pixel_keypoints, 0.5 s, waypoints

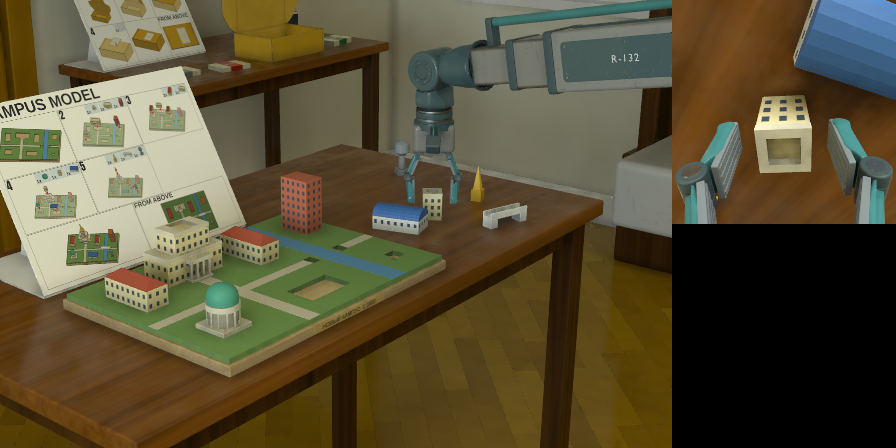R 171 -50 1969, 1 94 33, -100 -1 5, 62. Base. Camera 646, 0 -94 -33

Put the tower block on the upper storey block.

R596367502607465502583464501
